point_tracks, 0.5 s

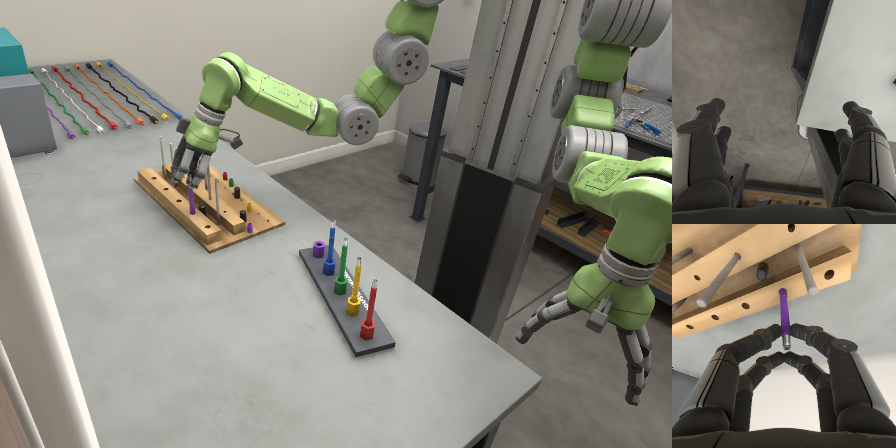R -344 -102 1101, -46 82 35, 36 53 -77, 6, tips 18 -9 146, 18 14 146, -18 6 146, -18 -6 146. L 338 184 678, -8 84 54, -76 -40 51, 126, tips 18 74 147, 18 -74 147, -18 -74 147, -18 74 147. Base. Camera 670, 8 -84 -54
0: (201.8, 130.8, 1.059)
1: (181.4, 175.1, 1.111)
2: (182.9, 180.5, 1.090)
3: (0.018, -0.009, 0.146)
4: (0.018, 0.014, 0.146)
5: (-0.018, 0.006, 0.146)
6: (-0.018, -0.006, 0.146)
10: (612.0, 289.5, 0.613)
11: (528.0, 328.5, 0.715)
12: (635.2, 385.9, 0.640)
13: (0.018, 0.074, 0.147)
14: (0.018, -0.074, 0.147)
15: (-0.018, -0.074, 0.147)
16: (-0.018, 0.074, 0.147)
base: (0.000, 0.000, 0.000)

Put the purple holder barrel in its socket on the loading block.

0: (199.6, 99.8, 1.022)
1: (178.8, 147.8, 1.071)
2: (179.9, 151.6, 1.056)
3: (0.018, 0.000, 0.143)
4: (0.018, 0.000, 0.141)
5: (-0.018, -0.003, 0.142)
6: (-0.018, 0.003, 0.142)
10: (612.1, 289.4, 0.613)
11: (528.1, 328.4, 0.715)
12: (635.2, 385.8, 0.640)
